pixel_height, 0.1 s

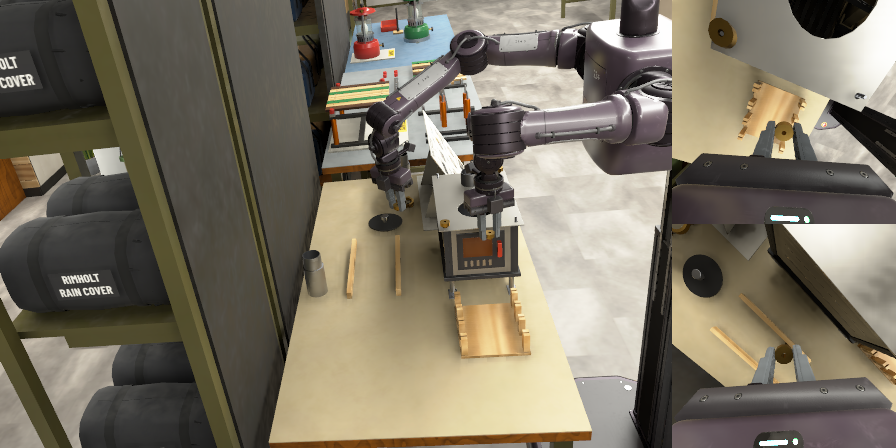R 60 841 1597, 10 99 10, 71 0 -70, 24. L 269 824 1359, 0 100 0, 98 0 22, 25. Base. Camera 1061, -7 48 87, 99 14 0

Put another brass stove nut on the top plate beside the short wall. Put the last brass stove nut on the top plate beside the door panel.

R408190240500470500476 L500212270500477499475 B500500500
